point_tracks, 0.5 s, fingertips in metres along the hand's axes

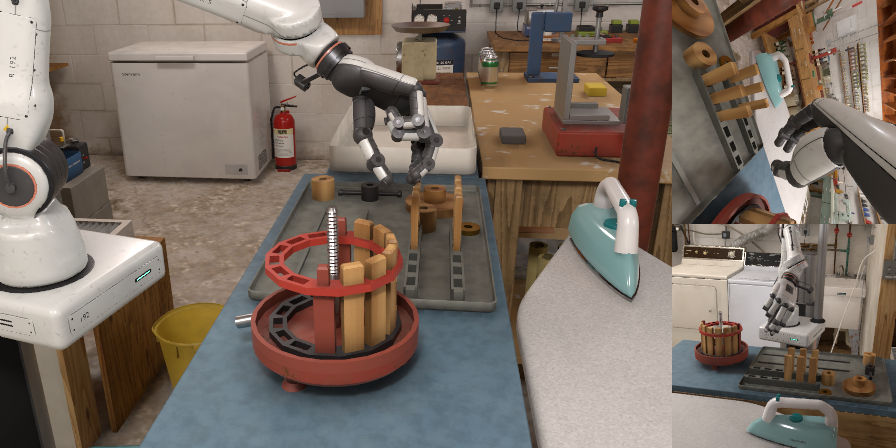R 102 -82 1086, 15 97 -18, 98 -12 19, 24, tips 21 44 176, 34 89 178, 9 89 178, -14 57 94, -30 55 85. Base. Camera 538, -2 -93 -38
0: (386.5, 100.8, 1.108)
1: (385.5, 172.9, 1.082)
2: (412.1, 170.1, 1.090)
3 thumb: (0.021, 0.044, 0.176)
4 index: (0.034, 0.089, 0.178)
5 middle: (0.009, 0.089, 0.178)
6 ring: (-0.014, 0.057, 0.094)
7 little: (-0.030, 0.055, 0.085)
base: (0.000, 0.000, 0.000)

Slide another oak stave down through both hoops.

0: (416.3, 96.3, 1.179)
1: (401.9, 163.5, 1.162)
2: (428.0, 163.7, 1.157)
6 ring: (-0.014, 0.057, 0.093)
7 little: (-0.030, 0.056, 0.085)
